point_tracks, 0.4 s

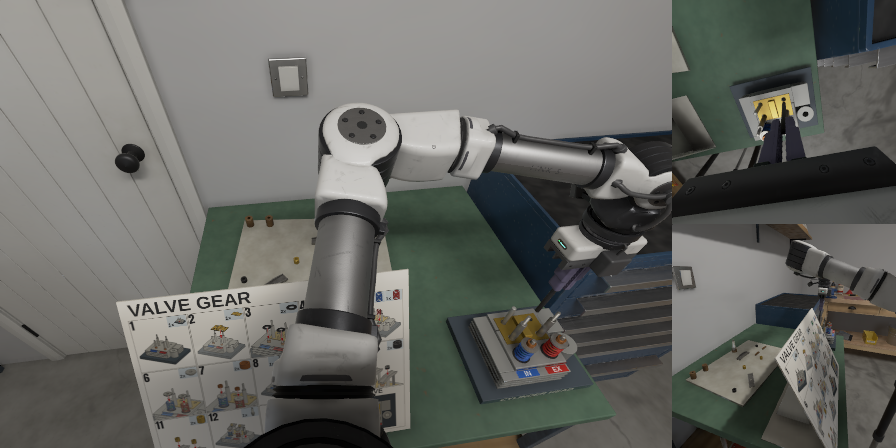R 386 99 551, 0 71 71, 99 -10 10, 7. Base. Camera 657, 0 -71 -70
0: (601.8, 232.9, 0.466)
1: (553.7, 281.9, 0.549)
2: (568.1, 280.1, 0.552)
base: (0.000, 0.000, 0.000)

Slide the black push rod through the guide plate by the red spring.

0: (594.4, 241.5, 0.479)
1: (549.1, 288.1, 0.563)
2: (562.2, 286.4, 0.565)
